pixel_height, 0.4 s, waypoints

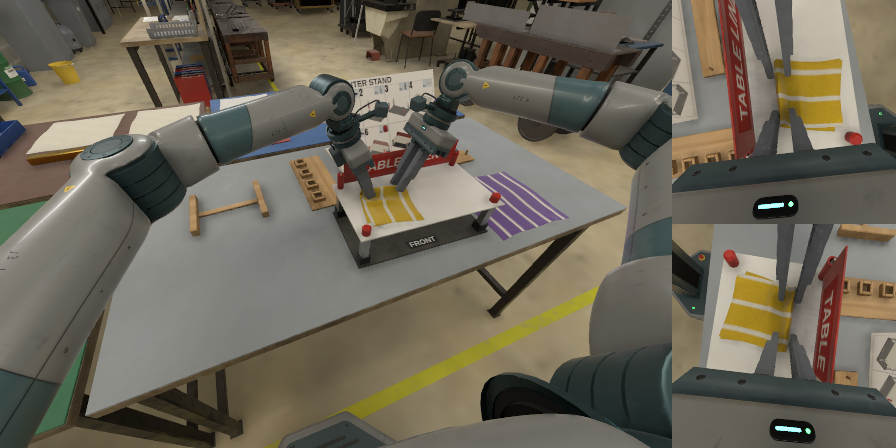R 166 418 553, -36 93 -12, -31 0 95, 20. L 82 419 526, 36 93 12, 32 0 -95, 20. Base. Camera 553, 0 72 70, 100 0 0

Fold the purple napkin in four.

R397183136500500500500 L367189136499501500500 B500500500
